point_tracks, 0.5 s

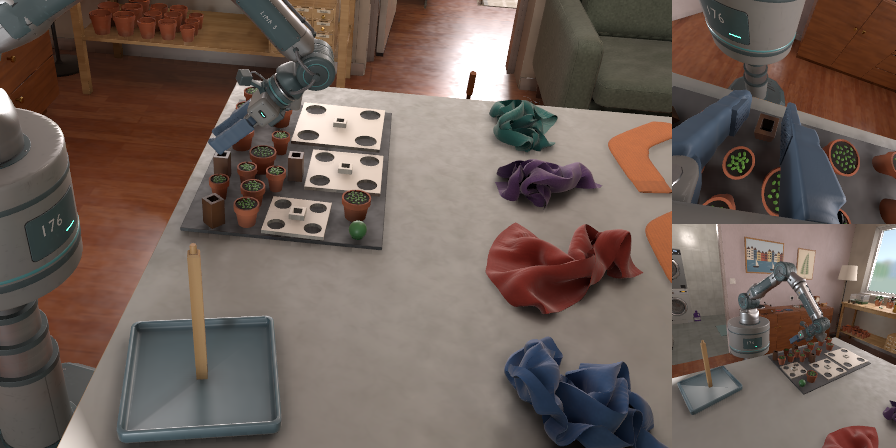R -233 -181 1514, -78 49 39, 6 -56 83, 41. Base. Camera 1679, 5 -82 -57
0: (264.0, 101.0, 1.468)
1: (217.0, 140.6, 1.489)
2: (222.7, 126.8, 1.540)
base: (0.000, 0.000, 0.000)

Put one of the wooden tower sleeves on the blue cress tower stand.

0: (264.5, 114.5, 1.481)
1: (217.7, 153.1, 1.504)
2: (224.0, 139.1, 1.554)
